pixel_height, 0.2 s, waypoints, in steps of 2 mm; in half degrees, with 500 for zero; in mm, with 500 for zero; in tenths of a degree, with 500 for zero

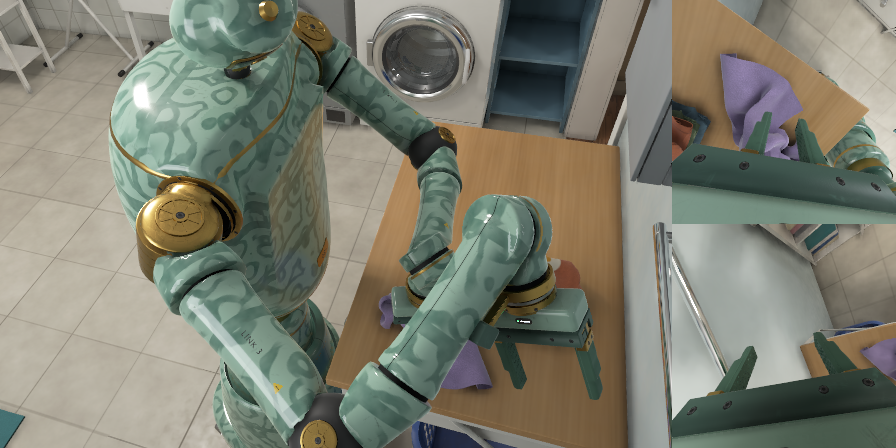R 221 639 322, 32 85 -42, -77 49 41, 80. L 100 893 547, 0 100 -2, -100 0 -2, 34. Base. Camera 1790, -5 73 68, 100 6 0

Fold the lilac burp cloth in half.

R554380576 L415339439501500500500
